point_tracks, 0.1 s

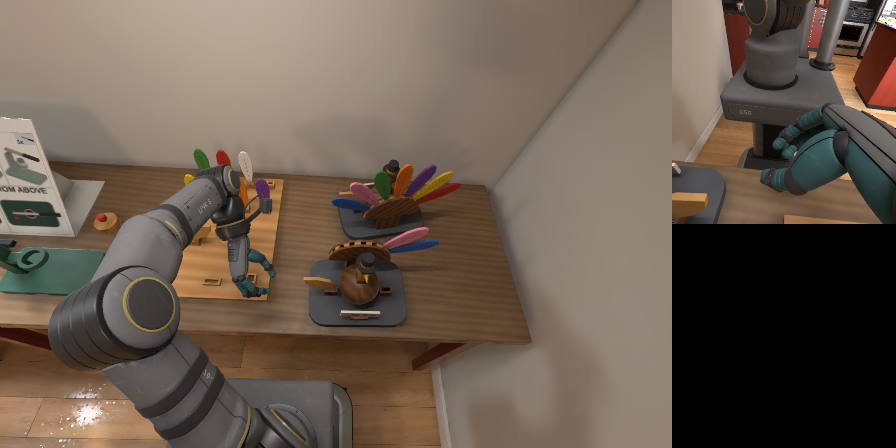R -140 118 642, 54 56 63, -31 83 -47, 23, tips 12 21 105, 18 57 105, 3 57 105. Base. Camera 770, 6 -53 -85
0: (221.8, 250.9, 0.566)
1: (271.0, 271.0, 0.652)
2: (262.2, 290.2, 0.632)
3: (0.012, 0.021, 0.105)
4: (0.018, 0.057, 0.105)
5: (0.003, 0.057, 0.105)
base: (0.000, 0.000, 0.000)

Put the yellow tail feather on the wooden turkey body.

0: (192.3, 251.2, 0.544)
1: (244.2, 275.7, 0.630)
2: (230.9, 294.2, 0.613)
3: (0.012, 0.022, 0.105)
